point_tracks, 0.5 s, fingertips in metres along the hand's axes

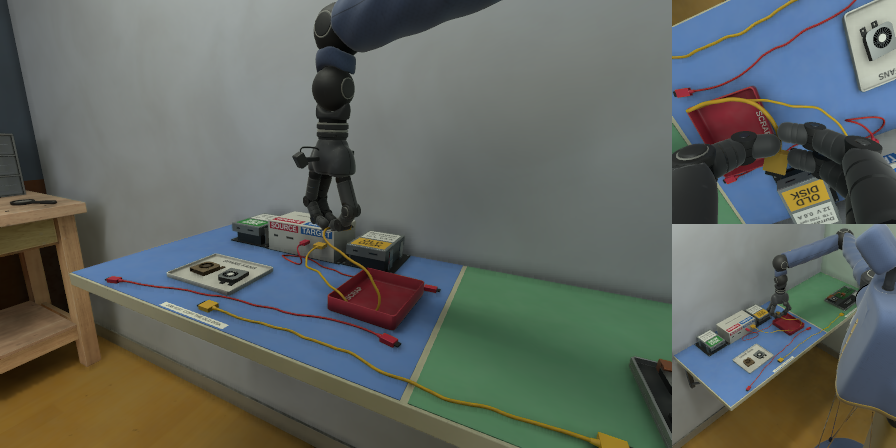R -11 7 691, -2 95 30, -59 -26 76, 1, tips 0 -15 159, 15 2 159, -15 15 161. Base. Camera 332, 2 -97 -26
0: (330.9, 167.5, 0.655)
1: (332.9, 227.7, 0.683)
2: (326.8, 224.9, 0.699)
3 thumb: (0.000, -0.015, 0.159)
4 index: (0.015, 0.002, 0.159)
5 middle: (-0.015, 0.015, 0.161)
base: (0.000, 0.000, 0.000)

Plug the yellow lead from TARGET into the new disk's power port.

0: (276.8, 173.2, 0.716)
1: (279.6, 228.6, 0.741)
2: (274.1, 226.6, 0.754)
3 thumb: (0.000, -0.009, 0.156)
4 index: (0.015, 0.000, 0.158)
5 middle: (-0.015, 0.008, 0.158)
